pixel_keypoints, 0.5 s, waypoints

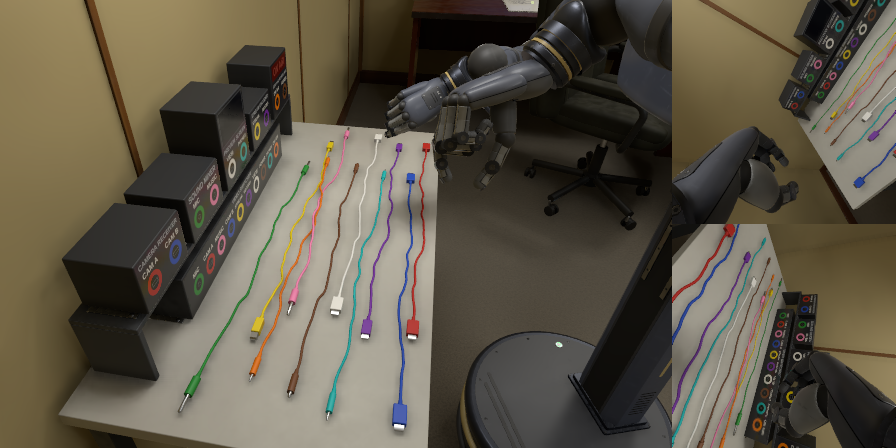R 119 -195 1013, -55 24 80, -66 46 -59, 7, tips 16 30 122, 16 60 123, 7 44 73, -10 40 65, -21 39 59. L 148 -57 565, -17 96 22, 97 20 -14, 13, tips 16 -26 124, 16 -65 125, 6 -43 73, -10 -40 65, -21 -39 59. Base. Camera 673, 0 -79 -61

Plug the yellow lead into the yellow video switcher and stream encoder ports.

R596323500560356503551364497t499495502i498509502m499500500r500500501l500500500 L677425576662574529632560541t499502500i499495501m500500500r500500501l500500501
